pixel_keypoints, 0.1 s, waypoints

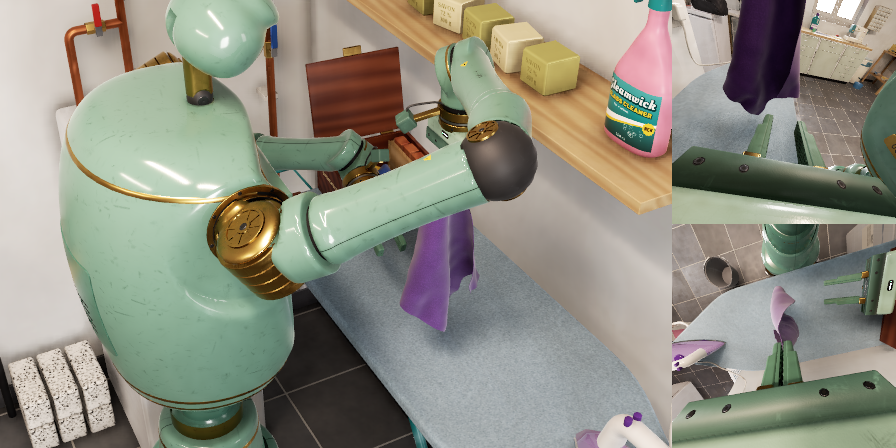R 181 -50 1482, -1 82 57, -43 -51 74, 2. L 93 37 1654, 33 79 -52, -94 20 -28, 31. Base. Camera 2016, -1 -82 -58

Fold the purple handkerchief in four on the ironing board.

R623348500622457499611445501 L531451499540536499567527499
